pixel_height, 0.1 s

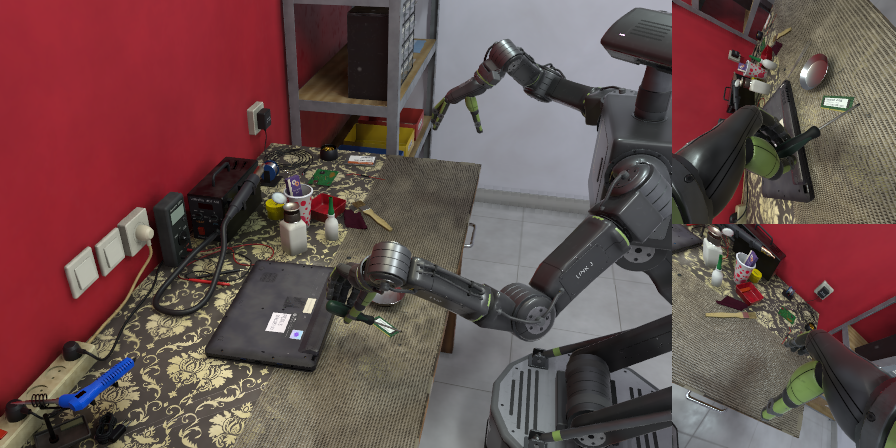R 311 661 1585, 0 100 0, -96 0 29, 96, tips 15 -12 123, 21 106 124, 4 106 125, -13 107 122, -28 104 102. L 4 787 972, -40 92 0, 6 3 -100, 20, tips 16 -27 124, 21 -62 125, 4 -62 125, -12 -62 121, -28 -59 109. Camera 880, -1 52 86, 100 2 0

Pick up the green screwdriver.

R456126219500500500500 L343302108499504517485t501487497i499508498m500504499r500502499l500501500
